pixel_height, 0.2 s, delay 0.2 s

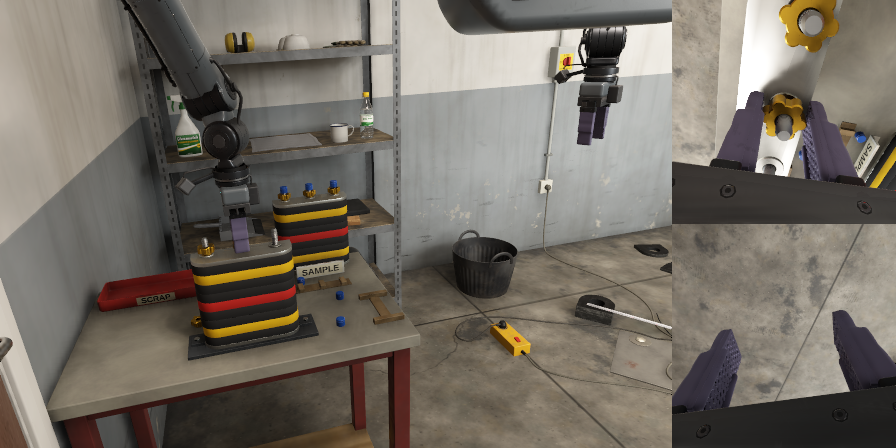R 580 225 1074, 0 100 0, 71 0 71, 76. L -209 352 848, 0 100 0, -27 0 96, 34. Base. Camera 573, -2 36 93, 100 5 0

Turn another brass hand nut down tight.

L240241221500556500467
